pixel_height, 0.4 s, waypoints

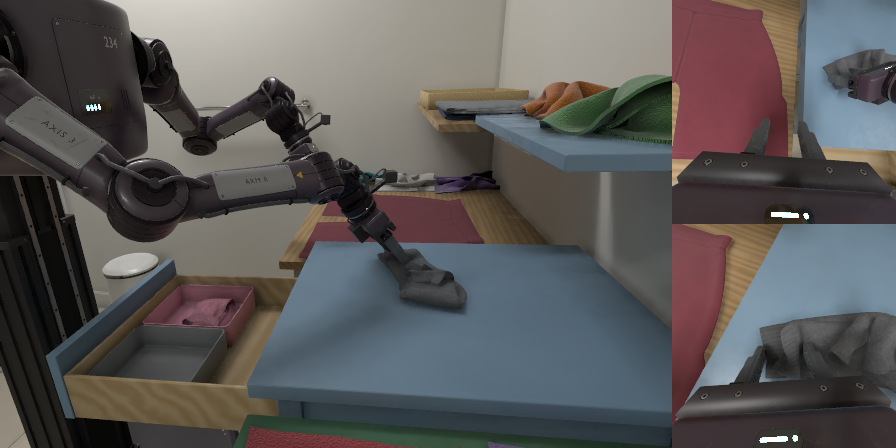R 114 348 797, 56 82 14, 31 -5 -95, 54. L -27 251 988, 52 83 -19, -14 -14 -98, 40. Base. Camera 510, -1 33 94, 100 4 0

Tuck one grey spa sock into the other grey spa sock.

R397255158499500500490 L328187259500500500500 B500500500
